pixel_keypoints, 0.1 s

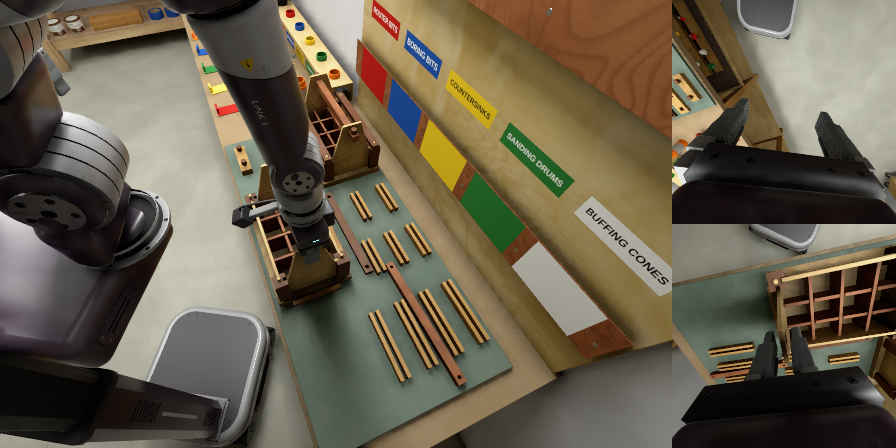R -50 48 571, 0 56 83, -39 -77 51, 22. L -614 -285 645, 0 55 83, -99 -11 7, 94. Base. Camera 679, 0 -55 -83

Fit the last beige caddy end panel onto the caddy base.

R467480500476552500468524500 L150197500 B500500500
